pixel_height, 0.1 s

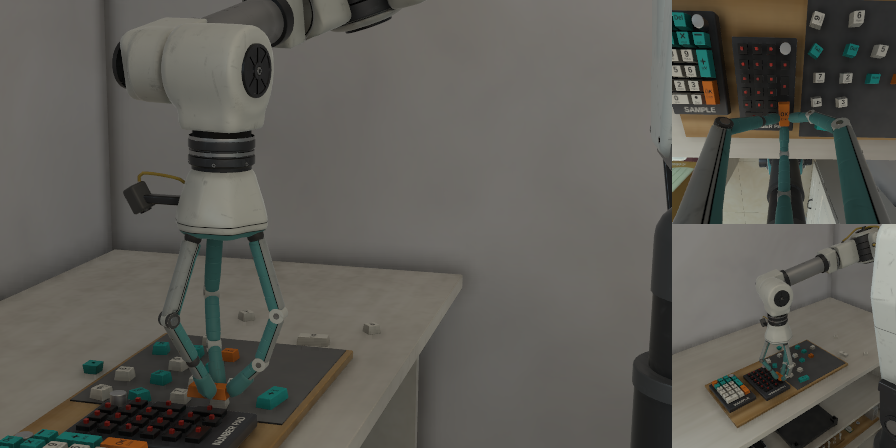R -104 340 946, -2 100 1, 70 1 71, 13, tips 0 -13 199, 13 7 199, -10 6 199. Base. Camera 399, 0 20 98, 100 -1 0

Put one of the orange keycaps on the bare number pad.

R220390051501503500487t500505498i494494498m504498499
